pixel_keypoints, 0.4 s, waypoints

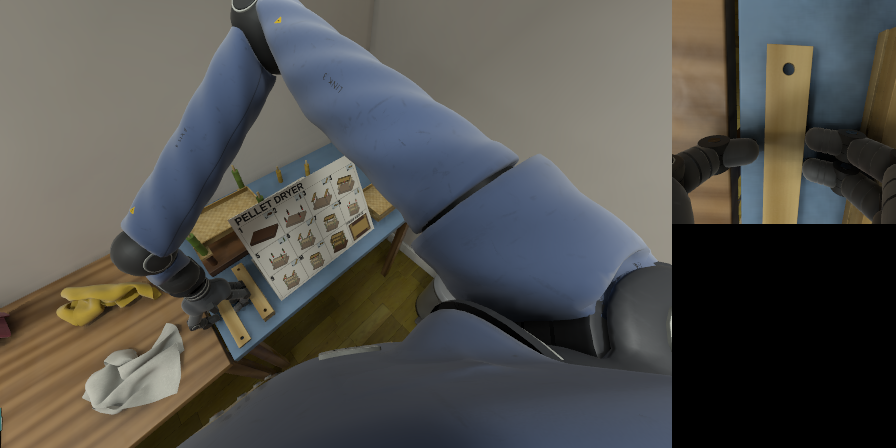R -327 263 674, 0 60 80, 76 -52 39, 40, tips 0 -34 160, 15 28 160, -15 28 160. Base. Camera 1481, 0 -60 -80

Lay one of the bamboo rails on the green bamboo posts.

R373608500384637504398622496t500506499i500494500m500494500 B500500500
